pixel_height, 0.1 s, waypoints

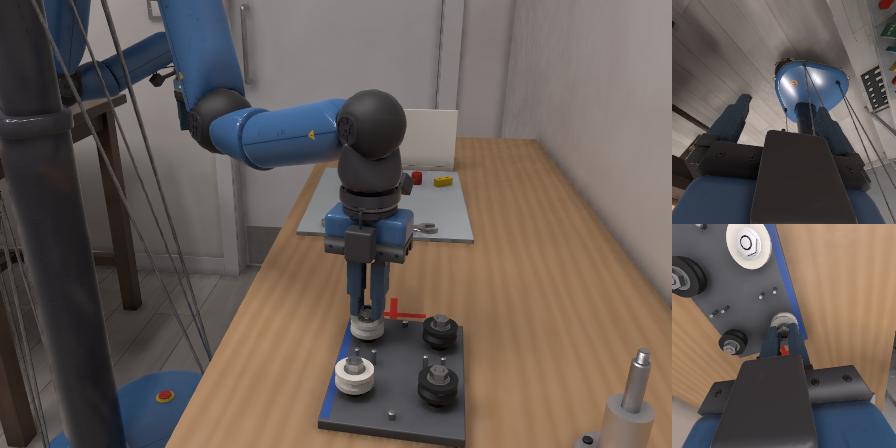R 39 365 619, 0 100 0, -94 0 33, 16. L -360 340 1440, 0 100 0, 58 0 -81, 94. Base. Camera 427, 0 38 92, 100 0 0

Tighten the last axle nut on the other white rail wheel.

R366303062501583500484 L193128086 B500500500
